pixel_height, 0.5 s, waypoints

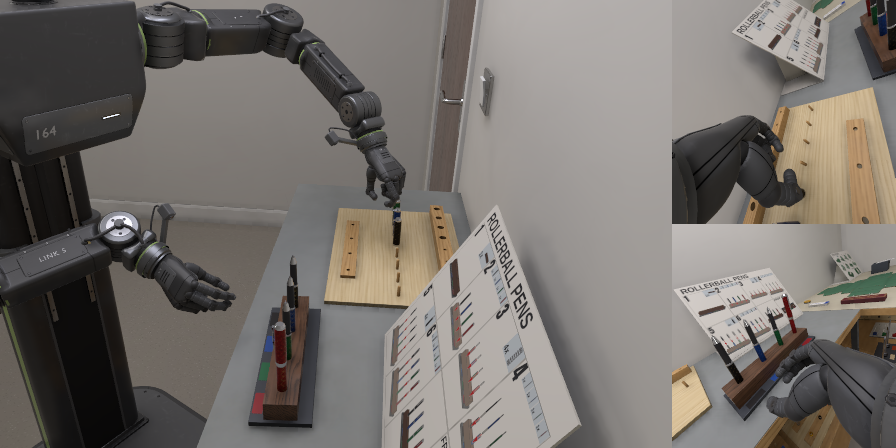R -177 543 777, 80 53 28, 32 0 -95, 26, tips 13 20 104, 20 58 105, 5 59 105, -8 34 55, -18 33 50. L 105 494 1036, 0 100 0, -60 0 80, 15, tips 14 -20 90, 14 -59 91, 6 -37 62, -8 -34 55, -18 -33 50. Base. Camera 616, 1 46 89, 100 -2 0

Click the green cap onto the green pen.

R224292073500500500501t500500500i500500500m500500500r500500500l500500500 L396191095500501501501t500500500i500500500m500500499r500500499l500500500 B500500500
